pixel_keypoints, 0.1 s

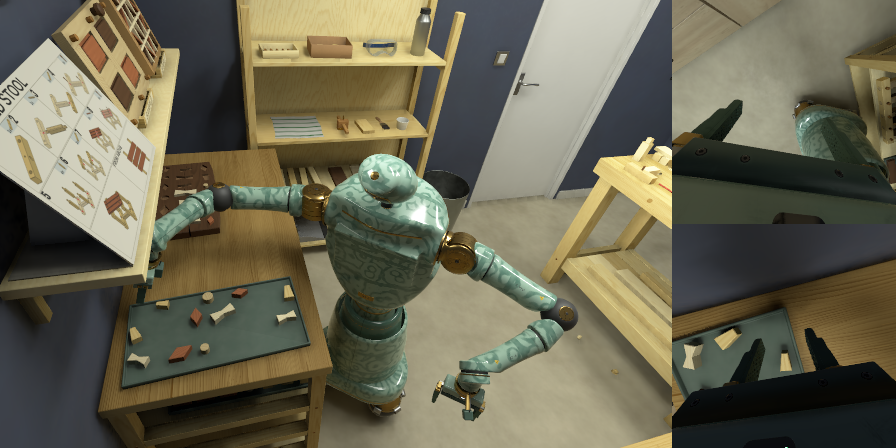R -571 197 1142, -38 75 54, -24 -64 73, 57. L 362 564 1192, -8 76 64, -90 -33 28, 110. Base. Camera 1869, 8 -76 -64

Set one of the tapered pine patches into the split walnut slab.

R306574466301635464300605463 L627743500 B500500500
